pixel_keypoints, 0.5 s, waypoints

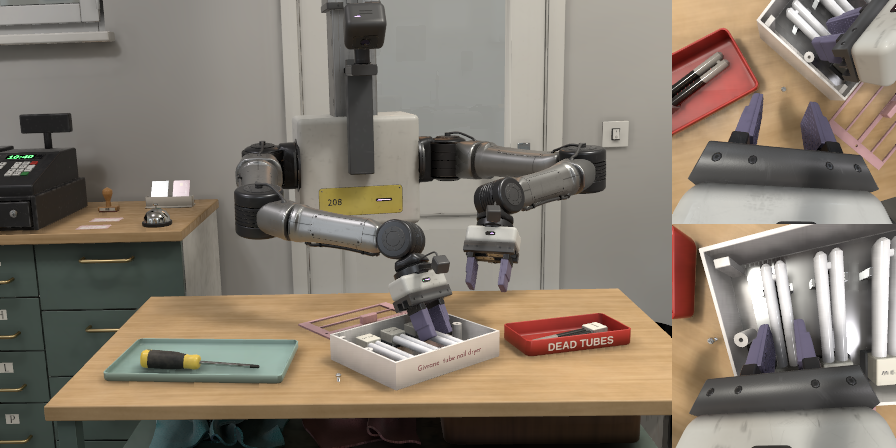R 173 188 1399, 32 92 -24, -81 14 -56, 26. L 279 107 1472, -21 90 -38, -91 -4 41, 49. Base. Camera 496, -3 -98 -19

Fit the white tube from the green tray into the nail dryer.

R573560500600653495592656505 L657498501631582501667586501 B500500500
